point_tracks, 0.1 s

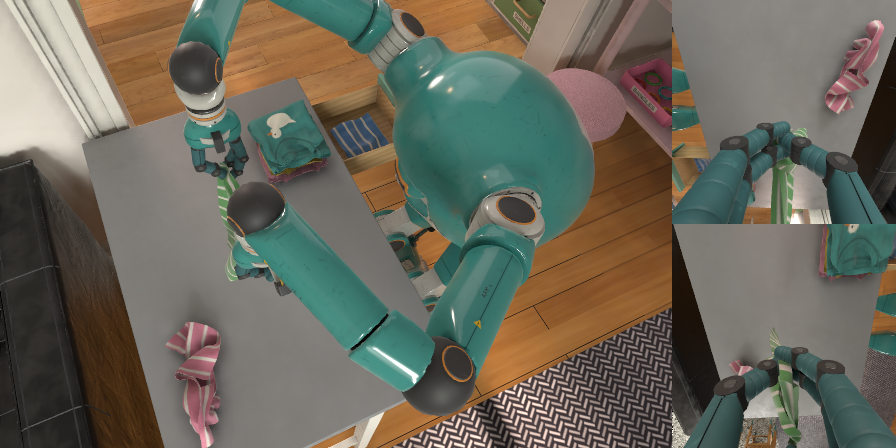R -199 -94 939, -1 53 85, 92 -33 22, 0, tips 0 -4 145, 12 -2 145, -12 6 148. L -113 76 869, -6 39 92, -91 35 -21, 0, tips 0 3 143, 12 -1 146, -12 5 143. Base. Camera 1740, 2 -50 -87
0: (210.2, 123.5, 0.837)
1: (217.8, 171.8, 0.937)
2: (228.6, 168.3, 0.941)
3: (0.000, -0.004, 0.145)
4: (0.012, -0.002, 0.145)
5: (-0.012, 0.006, 0.148)
10: (261.4, 242.7, 0.759)
11: (260.4, 271.1, 0.867)
12: (271.8, 266.7, 0.871)
13: (0.000, 0.003, 0.143)
14: (0.012, -0.001, 0.146)
15: (-0.012, 0.005, 0.143)
base: (0.000, 0.000, 0.000)

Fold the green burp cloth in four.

0: (209.4, 116.9, 0.826)
1: (218.2, 169.0, 0.922)
2: (229.2, 165.4, 0.927)
3: (0.000, 0.021, 0.130)
4: (0.012, -0.019, 0.136)
5: (-0.012, -0.017, 0.136)
10: (266.1, 255.2, 0.765)
11: (260.7, 271.6, 0.878)
12: (272.0, 267.2, 0.882)
13: (0.000, -0.015, 0.131)
14: (0.012, 0.017, 0.135)
15: (-0.012, 0.014, 0.137)
